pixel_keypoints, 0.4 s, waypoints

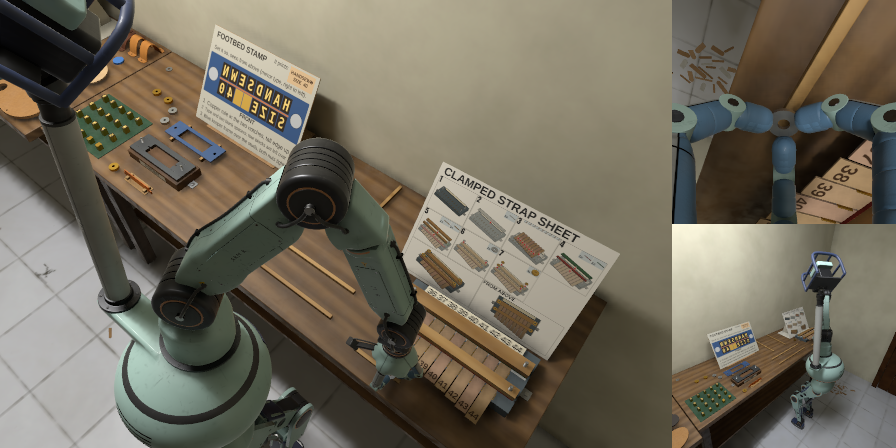R 122 334 1149, 1 62 79, 69 -58 44, 18, tips 0 -17 132, 15 8 132, -14 8 132. Base. Camera 1954, 0 -61 -79

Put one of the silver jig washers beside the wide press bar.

R570668451561711458568699453t500502499i497499498m503498499 B500500500
